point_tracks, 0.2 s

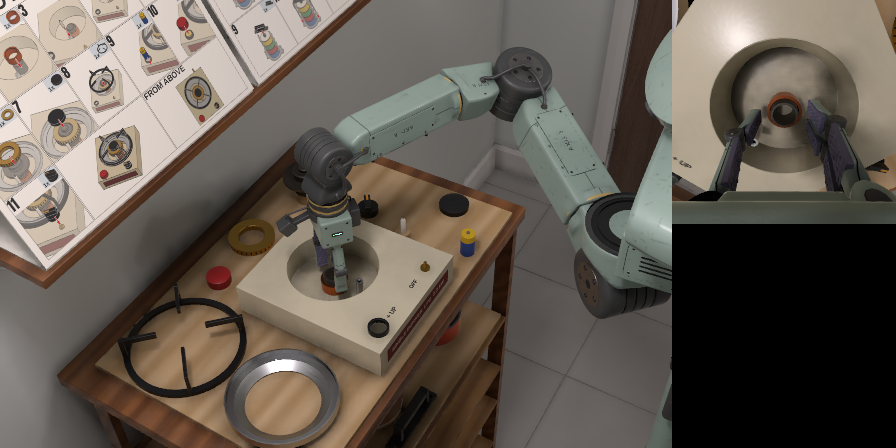R -2 76 1520, 7 72 69, -29 -65 71, 58. Base. Camera 1172, -7 -72 -69
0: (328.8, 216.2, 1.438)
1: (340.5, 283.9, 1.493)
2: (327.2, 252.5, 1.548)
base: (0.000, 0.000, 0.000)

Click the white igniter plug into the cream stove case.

0: (334.2, 200.1, 1.429)
1: (344.0, 265.1, 1.490)
2: (333.9, 241.2, 1.532)
